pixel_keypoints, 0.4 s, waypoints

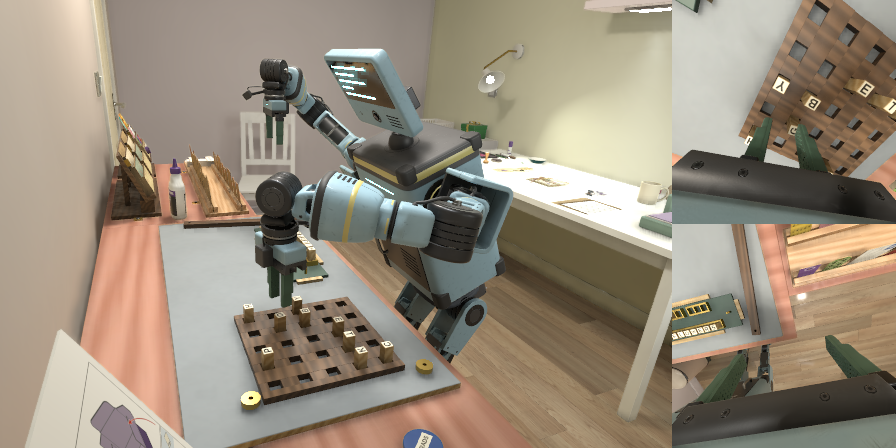R -202 -283 1471, -4 94 35, -39 -33 86, 110. L -109 140 879, -4 94 35, 62 30 -73, 33. Base. Camera 1509, 4 -94 -35

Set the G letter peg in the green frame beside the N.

R438314500 L443533479450629477438610482 B500500500
